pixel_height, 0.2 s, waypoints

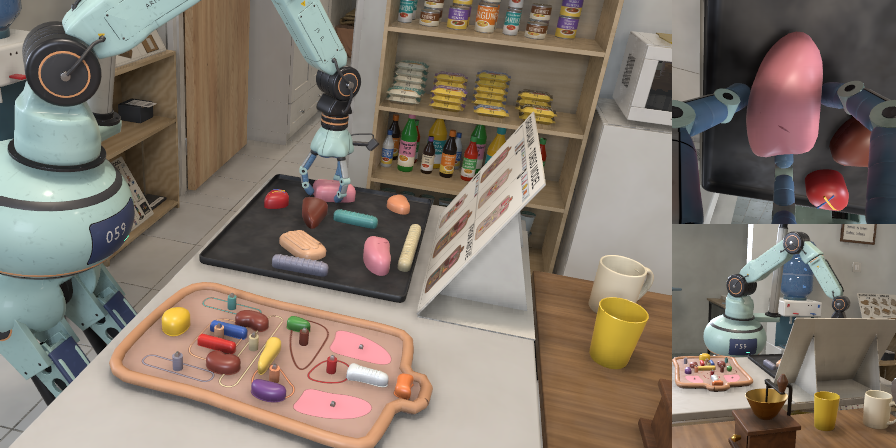R 29 558 1347, -1 100 0, -45 0 -89, 61, tips 0 -37 147, 33 19 147, -34 20 147. Base. Camera 582, 4 43 90, 100 -8 0

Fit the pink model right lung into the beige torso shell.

R328189024500500500483t500508498i490494497m510495498 B500500500
